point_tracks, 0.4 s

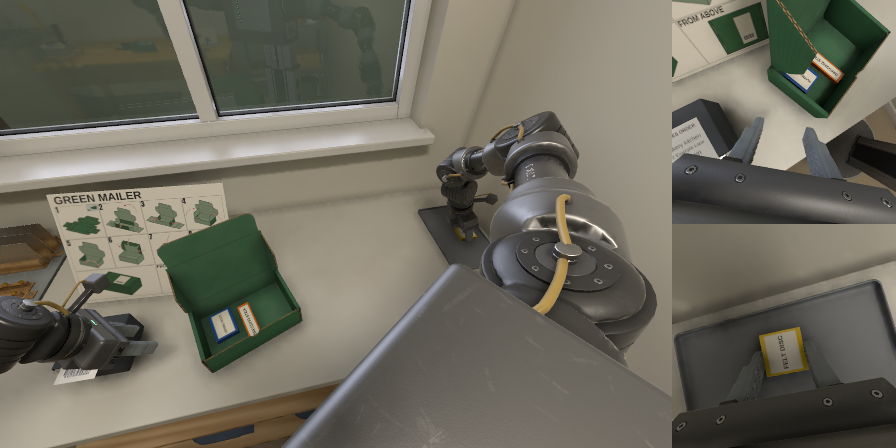R 429 25 926, 40 59 70, 17 70 -69, 51. L -380 222 536, 21 40 89, 85 37 -37, 51. Base. Camera 1468, 0 -70 -71
0: (460.6, 207.6, 0.842)
1: (458.6, 223.0, 0.950)
2: (469.0, 238.2, 0.901)
10: (72.9, 335.9, 0.429)
11: (149.8, 347.8, 0.523)
12: (127.9, 328.6, 0.549)
base: (0.000, 0.000, 0.000)

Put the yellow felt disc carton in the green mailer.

0: (464.1, 200.6, 0.821)
1: (461.8, 217.3, 0.928)
2: (472.3, 232.1, 0.881)
10: (73.0, 335.8, 0.429)
11: (149.8, 347.8, 0.523)
12: (128.0, 328.6, 0.549)
